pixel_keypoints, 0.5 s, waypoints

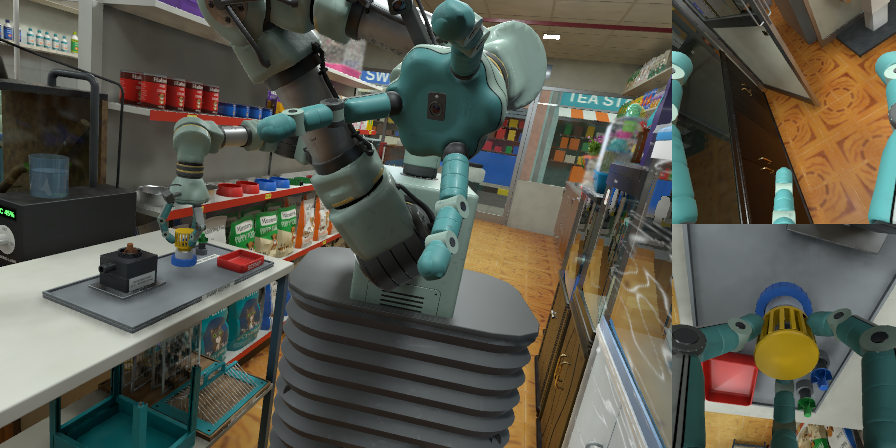R -357 34 1066, -14 96 23, -76 -26 60, 38, tips 0 -26 145, 25 15 146, -23 14 145. L 26 -48 275, -55 44 -71, -83 -24 50, 142, tips 0 82 147, 71 -41 147, -71 -41 147. Base. Camera 433, 14 -96 -23

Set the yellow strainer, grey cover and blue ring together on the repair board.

R352467507354544511344536503t500531483i463476472m536478474 L613313500 B500500500
